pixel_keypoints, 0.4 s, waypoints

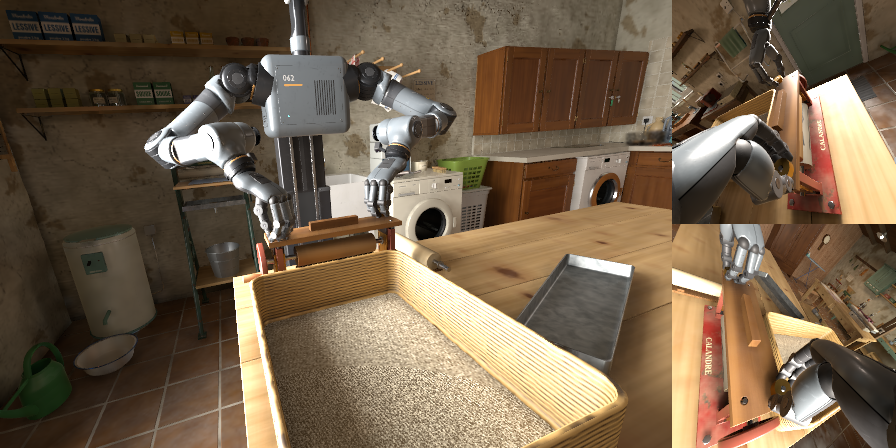R -131 18 659, 4 96 27, 91 7 -40, 18, tips 21 30 123, 25 67 126, 6 63 124, -14 58 121. L 113 -37 796, 6 95 29, 68 -26 69, 19, tips 11 -28 123, 25 -60 124, 6 -66 125, -13 -57 121. Base. Camera 1163, -6 -96 -28

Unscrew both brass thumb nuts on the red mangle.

R434429501434513482445510520t498531486i498475490m500490496r500500500 L543408497542476494545479499t513467487i499514494m500515495r500500500
